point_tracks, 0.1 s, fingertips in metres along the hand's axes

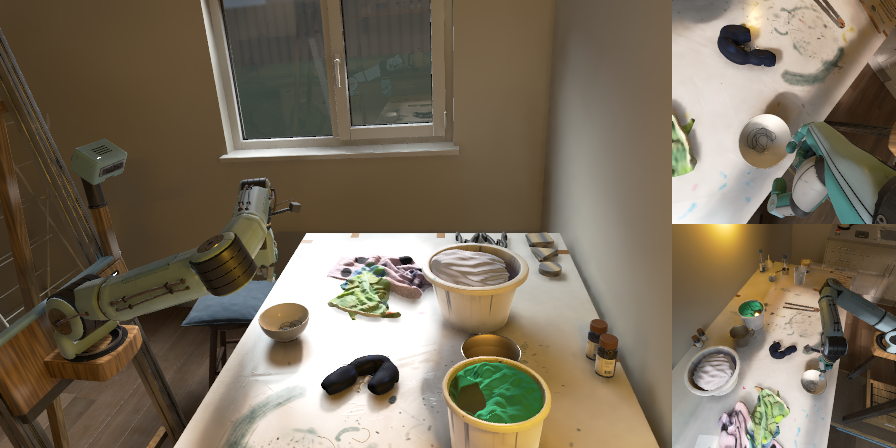R -176 129 1444, 10 58 81, 0 81 -59, 24, tips 17 19 106, 16 74 107, 6 43 74, -10 41 66, -21 39 60. Camera 868, -9 -92 -38
0: (263.7, 245.2, 1.347)
1: (273.5, 261.8, 1.457)
2: (272.3, 275.3, 1.431)
3 thumb: (0.017, 0.019, 0.106)
4 index: (0.016, 0.074, 0.107)
5 middle: (0.006, 0.043, 0.074)
6 ring: (-0.010, 0.041, 0.066)
7 little: (-0.021, 0.039, 0.060)

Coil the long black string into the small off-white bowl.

done
